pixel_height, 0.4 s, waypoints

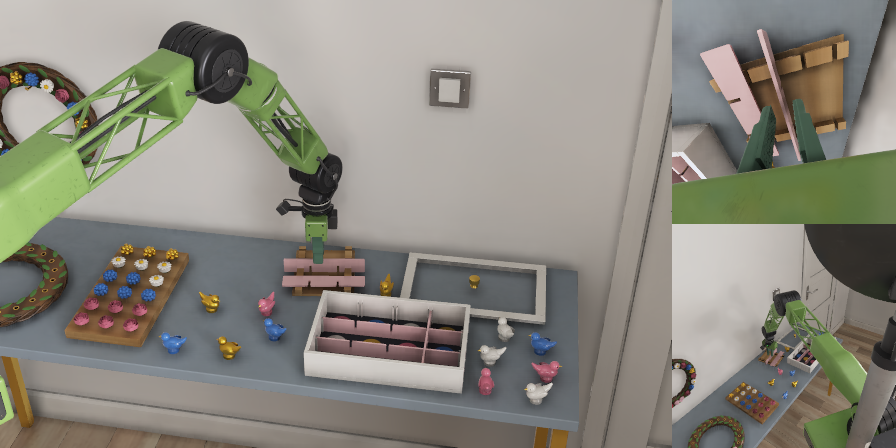R -62 1297 1775, 0 100 0, 3 0 100, 24. Base. Camera 1339, -1 56 83, 100 2 0

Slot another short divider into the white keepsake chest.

R318267018500500500476 B500500500
